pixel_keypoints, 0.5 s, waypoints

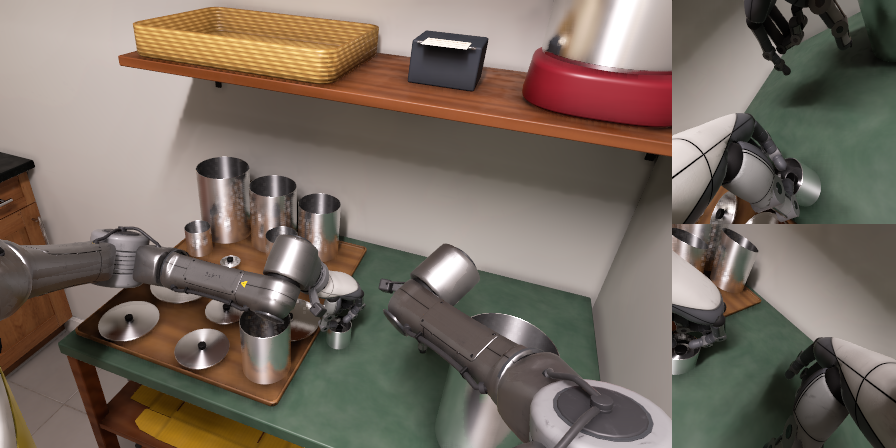R 162 191 902, -4 85 53, 24 -51 83, 57, tips 10 1 134, 16 101 135, 7 47 80, -11 43 71. L 6 203 977, -9 79 61, -84 27 -47, 4, tips 17 -37 122, 18 -67 123, 7 -46 75, -11 -44 67. Base. Camera 733, 5 -85 -52

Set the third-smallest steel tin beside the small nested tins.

R594575501583673498586629503t500499500i500500500m500500500r500500501 L508568484497636485507630485t500501501i500501500m500499505r500500504 B500500500
